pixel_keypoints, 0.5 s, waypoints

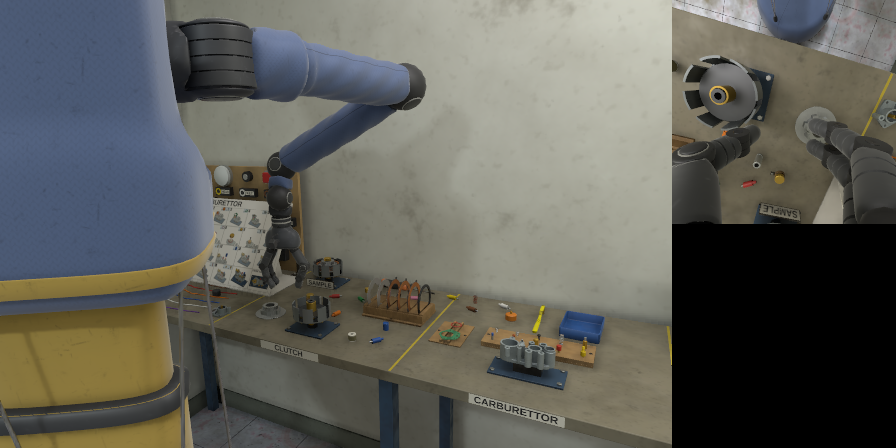R -156 177 1515, 5 97 23, -94 -3 34, 61, tips 0 -43 177, 15 41 178, -15 41 178. Base. Camera 632, -4 -97 -22

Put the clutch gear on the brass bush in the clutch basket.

R434523523451574539423579508t500500500i500500500m500500500 B500500500
